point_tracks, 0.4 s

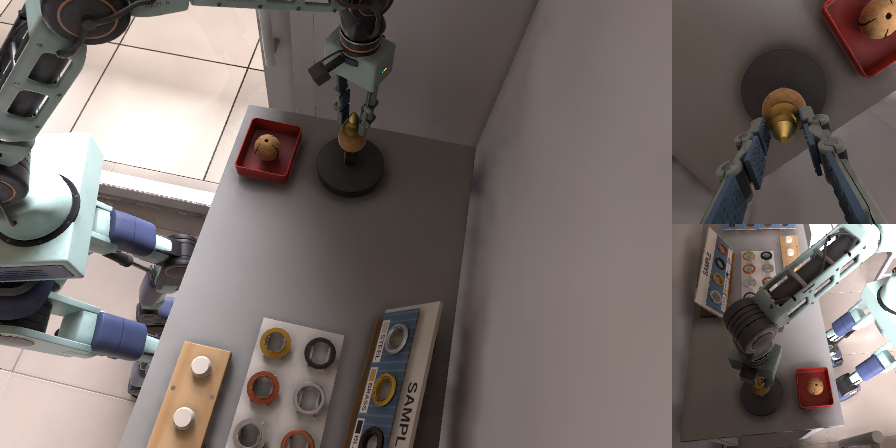R 33 -193 981, -2 46 89, -82 -52 25, 34. Camera 952, 2 -46 -89
0: (356.9, 69.4, 0.875)
1: (365.3, 123.7, 0.974)
2: (340.9, 109.8, 0.988)

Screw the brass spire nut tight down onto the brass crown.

0: (357.0, 69.8, 0.874)
1: (367.2, 114.6, 0.984)
2: (338.5, 119.3, 0.977)
